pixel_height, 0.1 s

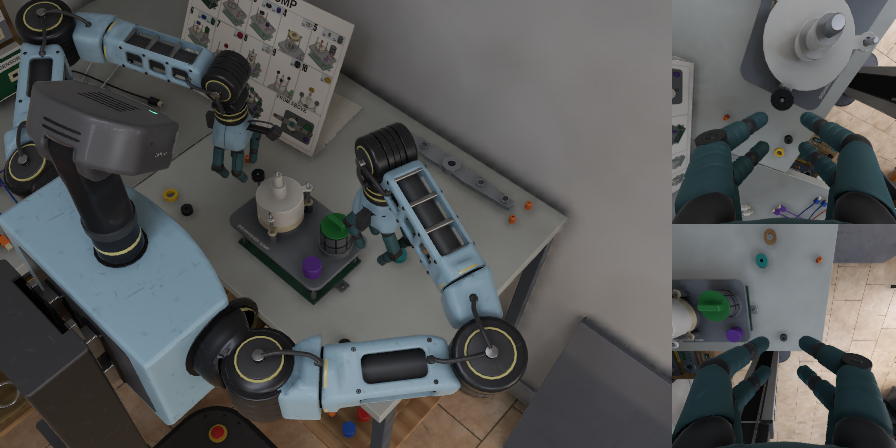R 67 969 672, 0 100 0, 73 0 -68, 30, tips 18 -23 131, 19 23 131, -19 23 131, -19 -23 131. L -187 1048 909, -2 100 1, -30 0 -95, 33, tips 19 24 131, 19 -25 131, -19 -25 131, -19 25 131. Base. Camera 1230, 0 81 59, 100 0 0

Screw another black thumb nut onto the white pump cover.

R379244260500500500501t500500500i500499500m500500500r500500500 L224172159500459504501t500500500i500500500m500500500r500500500 B500500500
